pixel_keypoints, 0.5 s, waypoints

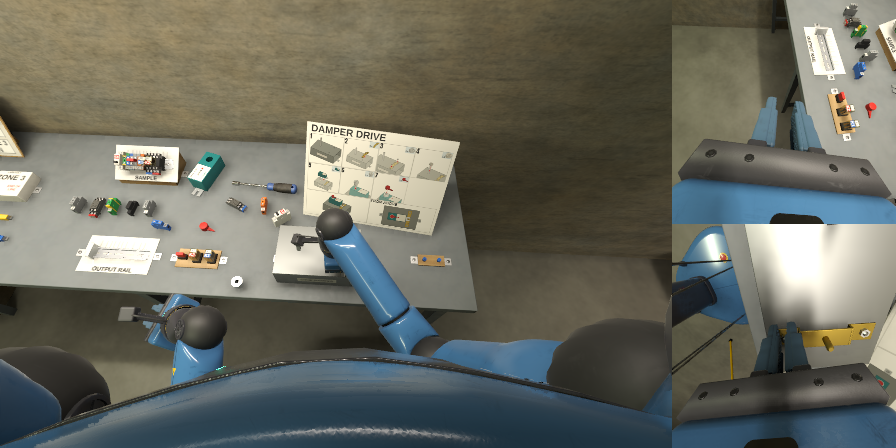R -4 114 834, 0 49 87, -3 -87 49, 10. L -386 200 662, -73 12 67, 30 -83 47, 22. Base. Camera 881, 0 -49 -87

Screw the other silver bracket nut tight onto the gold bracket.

R498536497503573496493553500 L342644501 B500500500
